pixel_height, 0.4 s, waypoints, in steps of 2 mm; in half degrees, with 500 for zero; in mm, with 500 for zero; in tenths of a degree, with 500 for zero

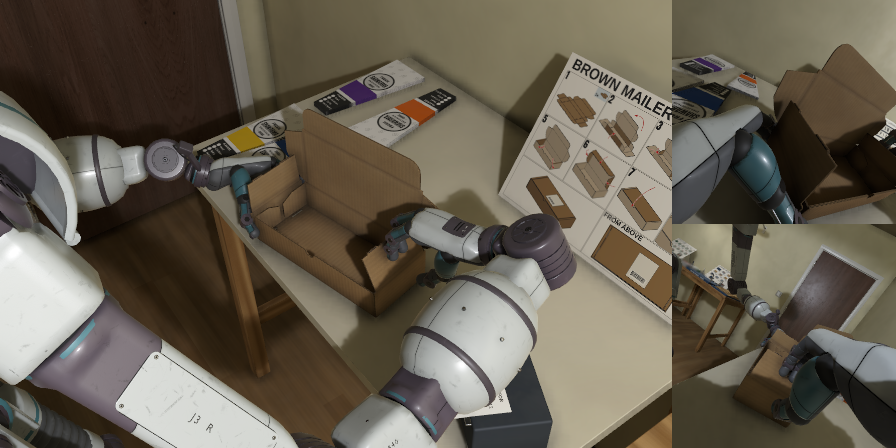R 64 867 843, -35 88 32, -64 -48 60, 41, tips 21 27 153, 30 89 154, 6 88 155. L -157 932 1066, 62 49 -61, -70 0 -71, 119, tips 21 25 145, 31 -128 152, 6 -123 155. Base. Camera 1762, -5 67 74, 100 7 0

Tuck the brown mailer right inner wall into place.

R396260441486500485501t500501499i499501501m500501500 L286209415499499501497t497493502i500504501m500515500 B500500500
